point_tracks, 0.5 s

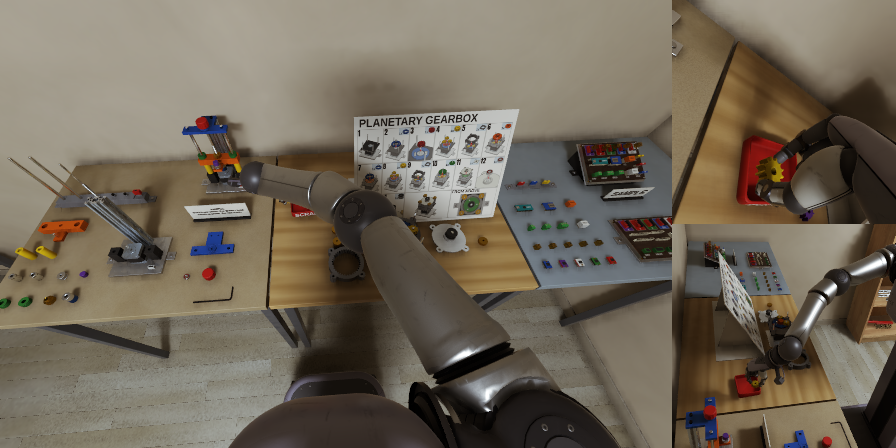R -138 -78 766, 0 55 84, 42 -76 50, 12, tips 13 22 105, 13 55 105, 6 37 55, -8 35 49. Base. Camera 669, 0 -55 -83
0: (279.5, 164.8, 0.666)
1: (284.0, 199.5, 0.758)
2: (289.6, 191.7, 0.774)
3: (0.013, 0.022, 0.105)
4: (0.013, 0.055, 0.105)
5: (0.006, 0.037, 0.055)
6: (-0.008, 0.035, 0.049)
base: (0.000, 0.000, 0.000)

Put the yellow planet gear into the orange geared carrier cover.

0: (320.2, 164.7, 0.616)
1: (319.6, 199.9, 0.712)
2: (324.2, 195.1, 0.721)
3: (0.014, 0.029, 0.103)
4: (0.014, 0.048, 0.104)
5: (0.005, 0.037, 0.056)
base: (0.000, 0.000, -0.001)
